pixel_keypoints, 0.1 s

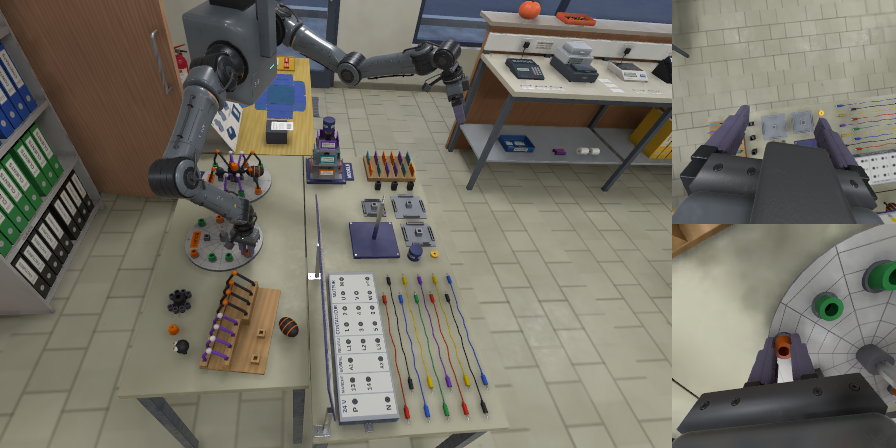R -338 106 1375, -9 68 73, -96 -24 11, 22. L 437 -395 1259, 42 66 62, -21 74 -64, 94. Base. Camera 1133, 8 -68 -73

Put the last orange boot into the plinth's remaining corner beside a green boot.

R408509501418543500404537501 L615285500 B500500500
